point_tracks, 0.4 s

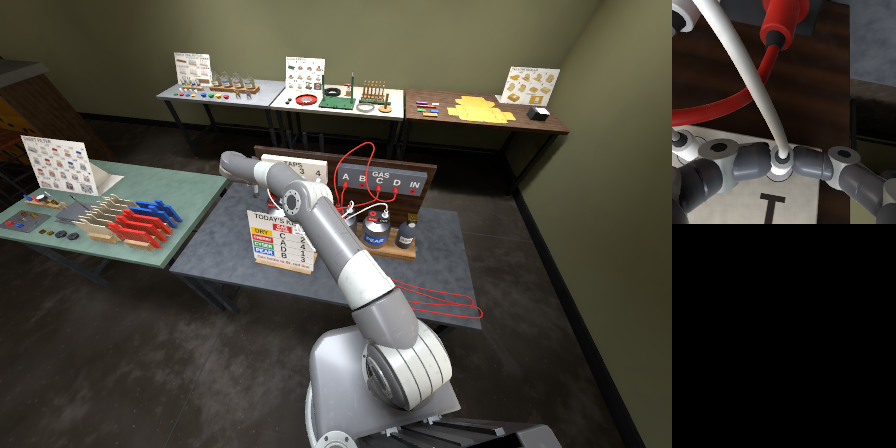R -309 -214 1055, 17 -4 98, -99 -2 17, 11, tips 0 -20 158, 30 95 176, 0 14 159, -30 94 176. Base. Camera 1729, 0 -64 -77
0: (256.3, 173.0, 0.937)
1: (272.6, 177.5, 1.053)
2: (266.4, 177.6, 1.058)
3: (0.000, -0.020, 0.158)
4: (0.030, 0.095, 0.176)
5: (0.000, 0.014, 0.159)
6: (-0.030, 0.094, 0.176)
base: (0.000, 0.000, 0.000)

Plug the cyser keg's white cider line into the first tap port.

0: (257.2, 171.8, 0.943)
1: (272.2, 176.4, 1.059)
2: (268.3, 176.4, 1.062)
3: (0.000, -0.005, 0.150)
5: (0.000, -0.007, 0.146)
